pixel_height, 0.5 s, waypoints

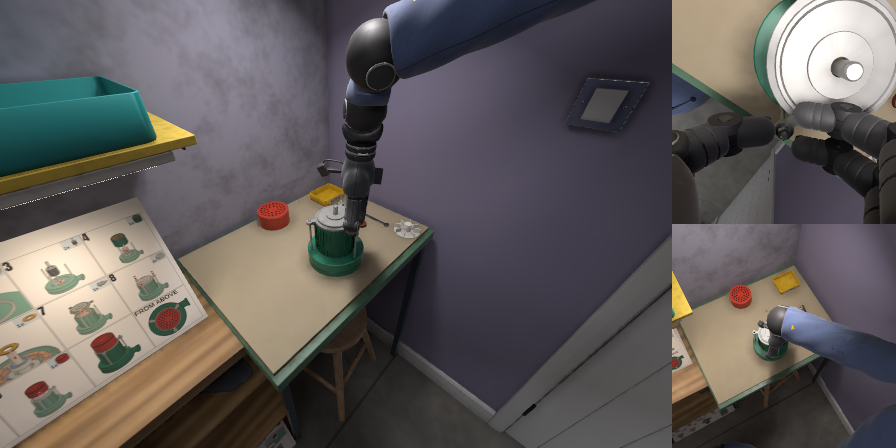R 40 375 501, -4 100 3, 17 -2 98, 13, tips 0 -18 159, 15 16 160, -15 17 160. Base. Head -8 36. Camera 536, 0 59 80, 100 0 0

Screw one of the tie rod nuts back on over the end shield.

R352224161501502500488t500508500i500491500m500491500 B500500500 E500500
